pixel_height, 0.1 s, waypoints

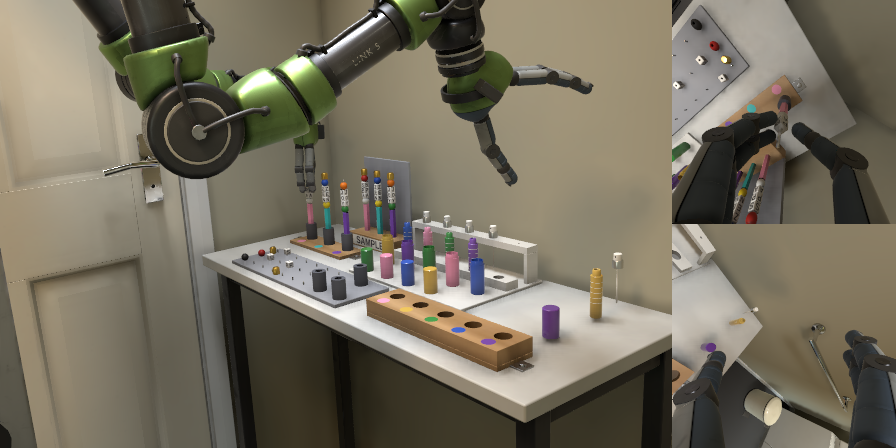R 266 116 927, 78 58 26, 61 -79 -5, 126, tips 0 -75 146, 12 74 147, -12 74 147. L -81 281 1556, -2 100 -5, 12 5 99, 16, tips 0 17 146, 12 -16 147, -12 -16 147. Base. Camera 416, -2 24 97, 100 7 0

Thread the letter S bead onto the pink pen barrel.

R541129300i500500500m500500500 L308183135500500500499t500499500i500501500m500501500 B500500500
